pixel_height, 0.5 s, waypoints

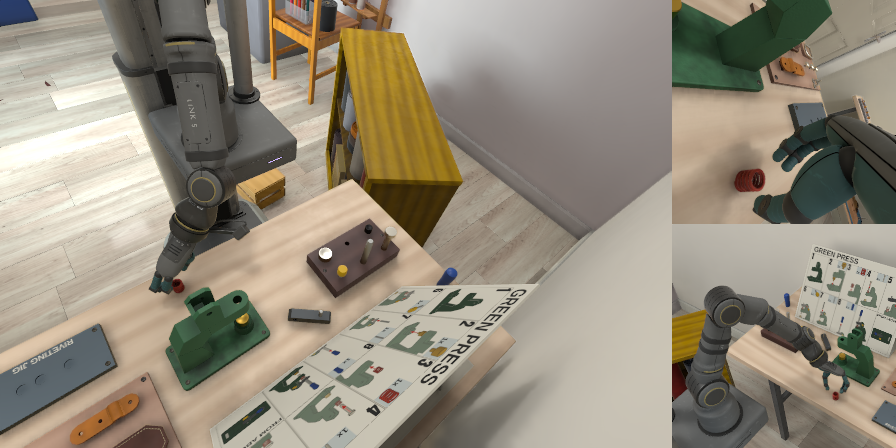R -236 620 310, -25 96 12, -45 0 -90, 35, tips 12 16 104, 20 63 105, 6 63 105. Base. Camera 672, 10 80 60, 99 -12 0

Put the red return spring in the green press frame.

R172277049499502497501t500500500i500500500m500501500 B500500500
